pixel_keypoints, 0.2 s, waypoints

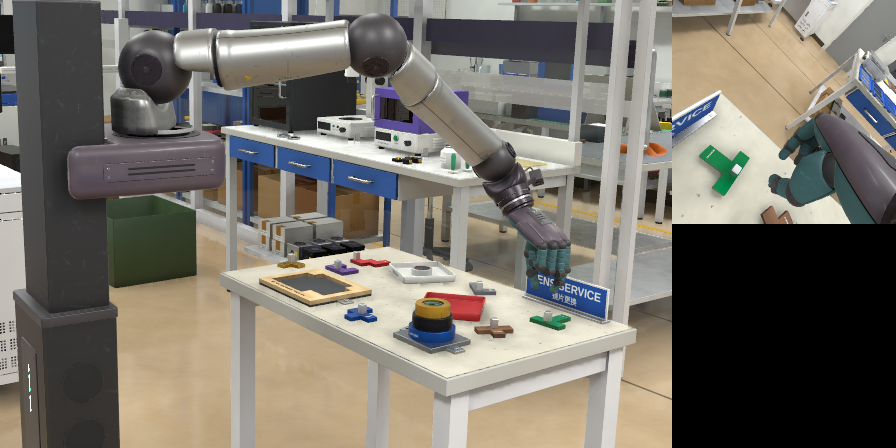R 367 105 1677, -2 98 21, 72 16 -68, 11, tips 15 28 125, 15 65 125, 6 44 75, -10 40 66, -22 39 60. Base. Camera 544, 2 -98 -22

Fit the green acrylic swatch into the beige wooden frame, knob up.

R717505524704598525720605522t500500499i500501500m500500499r500500500l500500500 B500500500
